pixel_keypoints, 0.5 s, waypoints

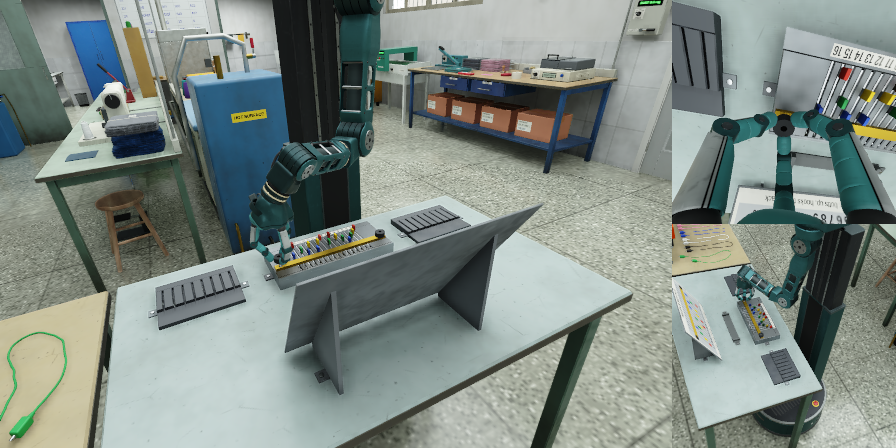R -140 76 886, 6 87 48, 99 -11 8, 21, tips 0 -18 152, 16 9 152, -17 10 152. Base. Camera 1375, -6 -88 -48

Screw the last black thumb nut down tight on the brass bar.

R436485505437551505448549504t500508497i488493494m512494494 B500500500
